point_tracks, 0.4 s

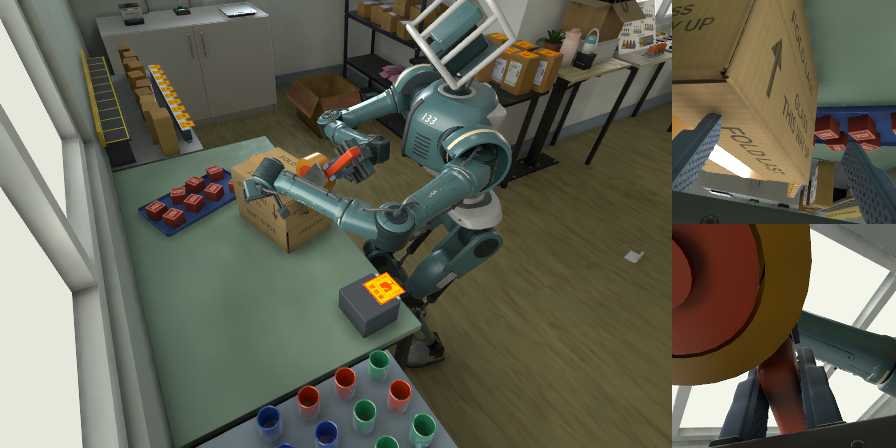R -10 -131 989, -64 38 -67, 53 85 -2, 22. L -196 -81 1102, -22 15 96, -94 23 -25, 91. Base. Camera 880, 1 -75 -66
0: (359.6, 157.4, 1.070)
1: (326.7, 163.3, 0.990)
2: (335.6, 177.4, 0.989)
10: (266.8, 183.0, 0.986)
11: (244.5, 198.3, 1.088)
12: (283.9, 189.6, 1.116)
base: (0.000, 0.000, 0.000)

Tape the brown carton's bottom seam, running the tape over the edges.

0: (355.9, 154.3, 1.073)
1: (324.3, 162.7, 0.993)
2: (328.6, 169.5, 0.992)
10: (267.7, 186.2, 0.995)
11: (245.3, 201.9, 1.095)
12: (284.7, 194.0, 1.124)
